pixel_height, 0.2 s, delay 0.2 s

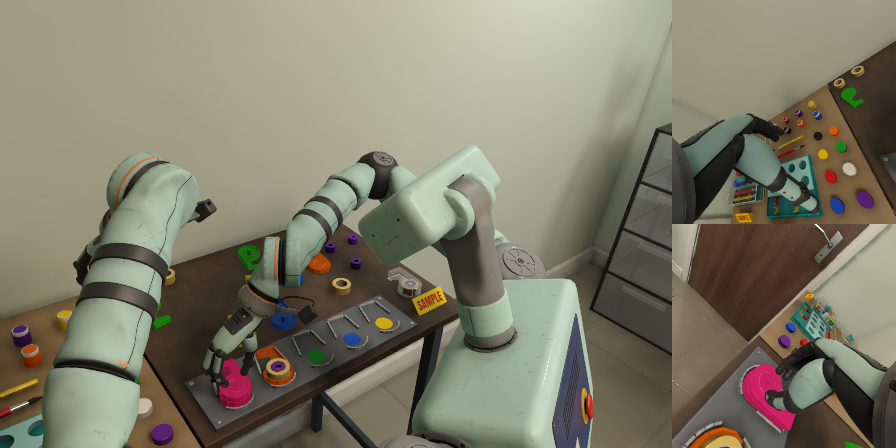R -126 638 626, 0 100 0, -80 0 -60, 24, tips 13 21 104, 18 57 105, 3 59 105. L -256 435 560, 0 100 0, 88 0 -47, 81, tips 13 10 103, 18 -89 104, 3 -90 105. Base. Camera 689, 3 49 87, 100 -6 0

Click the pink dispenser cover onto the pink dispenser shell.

R233378042500500500504t500498500i500503500m500501500 L119293254500500500500 B500500500
